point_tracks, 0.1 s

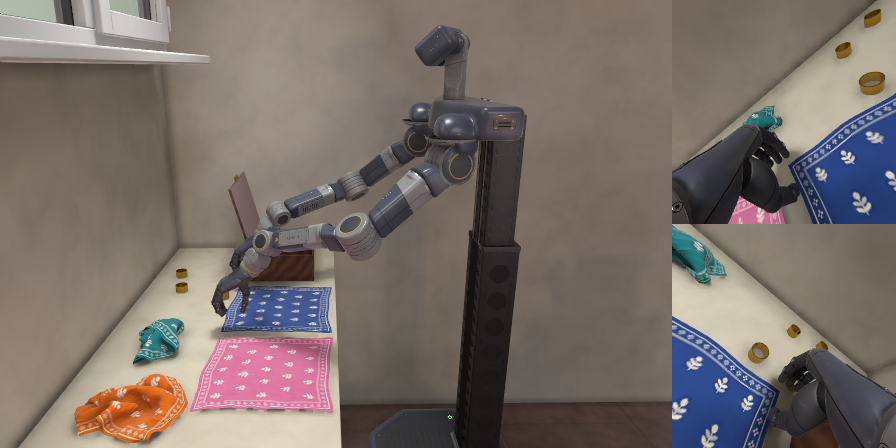R -306 168 1767, 0 96 29, -100 0 -2, 38, tips 15 20 124, 21 73 126, 4 74 125, -12 74 122, -27 76 109. L -300 248 1504, 0 96 29, 100 -1 1, 38, tips 15 -20 124, 21 -73 125, 4 -73 125, -12 -74 122, -27 -76 109. Base. Camera 1542, 0 -96 -29
0: (244.1, 239.0, 1.732)
1: (254.4, 272.1, 1.767)
2: (237.4, 272.2, 1.766)
3: (0.015, 0.020, 0.124)
4: (0.021, 0.073, 0.126)
5: (0.004, 0.074, 0.125)
6: (-0.012, 0.074, 0.122)
7: (-0.027, 0.076, 0.109)
10: (229.7, 269.8, 1.469)
11: (242.2, 307.9, 1.504)
12: (222.3, 308.1, 1.504)
13: (0.015, -0.020, 0.124)
14: (0.021, -0.073, 0.125)
15: (0.004, -0.073, 0.125)
16: (-0.012, -0.074, 0.122)
17: (-0.027, -0.076, 0.109)
base: (0.000, 0.000, 0.000)

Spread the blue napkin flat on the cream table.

0: (243.8, 244.3, 1.738)
1: (253.9, 277.1, 1.773)
2: (237.1, 277.2, 1.773)
6: (-0.012, 0.073, 0.122)
10: (229.2, 276.1, 1.473)
11: (241.6, 314.0, 1.508)
12: (221.8, 314.2, 1.507)
16: (-0.012, -0.073, 0.122)
